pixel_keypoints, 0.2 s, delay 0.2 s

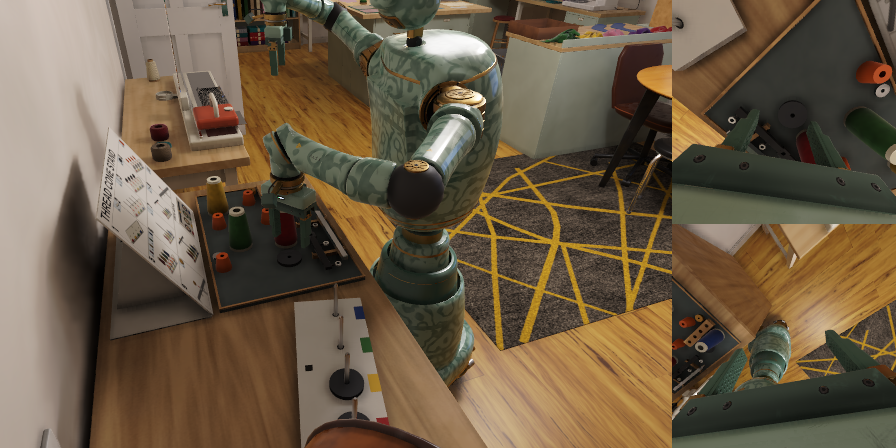R -179 -488 1439, -1 84 54, 8 -54 84, 110. L -99 26 1016, 0 84 54, -84 -29 45, 67. Base. Camera 666, 1 -84 -54

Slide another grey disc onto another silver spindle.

R439202500438272500445256500 L448445532436506529467523532 B500500500
